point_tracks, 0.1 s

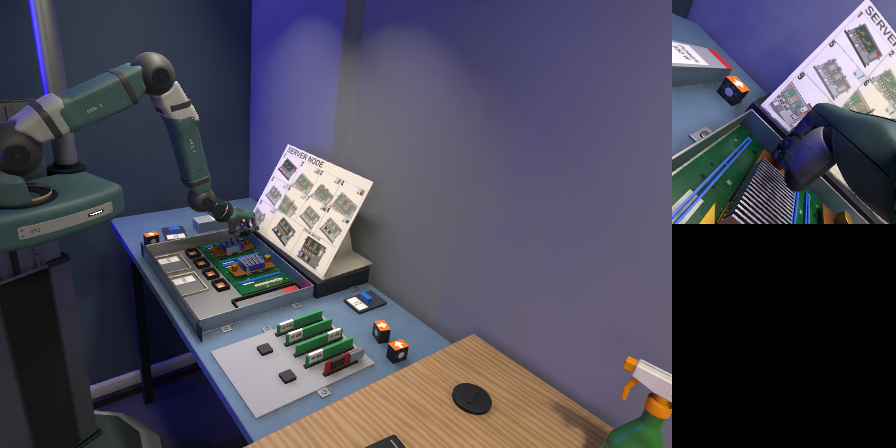R -287 44 1473, 10 82 56, 74 -44 51, 0, tips 21 44 80, 19 41 122, 6 44 75. Base. Camera 1548, 9 -91 -40
0: (238.1, 205.2, 1.406)
1: (243.7, 237.9, 1.468)
2: (248.9, 235.1, 1.478)
3: (0.021, 0.044, 0.080)
4: (0.019, 0.041, 0.122)
5: (0.006, 0.044, 0.075)
base: (0.000, 0.000, 0.000)

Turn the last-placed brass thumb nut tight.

0: (239.8, 205.4, 1.406)
1: (245.4, 238.2, 1.467)
2: (250.6, 235.4, 1.478)
3: (0.021, 0.045, 0.080)
4: (0.016, 0.048, 0.125)
